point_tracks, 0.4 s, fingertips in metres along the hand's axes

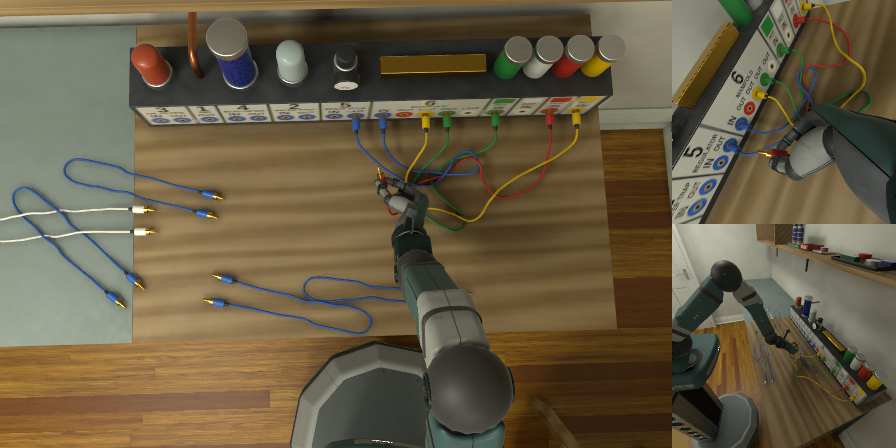R 96 -80 1207, -62 -59 51, 74 -23 63, 3, tips 16 34 124, 16 59 124, 7 45 62. Base. Camera 1276, 1 -13 -99
0: (426.8, 218.6, 1.146)
1: (379.8, 183.4, 1.199)
2: (388.0, 181.2, 1.214)
3 thumb: (0.016, 0.034, 0.124)
4 index: (0.016, 0.059, 0.124)
5 middle: (0.007, 0.045, 0.062)
base: (0.000, 0.000, 0.000)

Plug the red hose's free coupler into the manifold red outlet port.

0: (437.1, 197.5, 1.175)
1: (402.5, 152.0, 1.223)
2: (407.4, 154.4, 1.239)
3 thumb: (0.017, 0.054, 0.117)
4 index: (0.019, 0.041, 0.117)
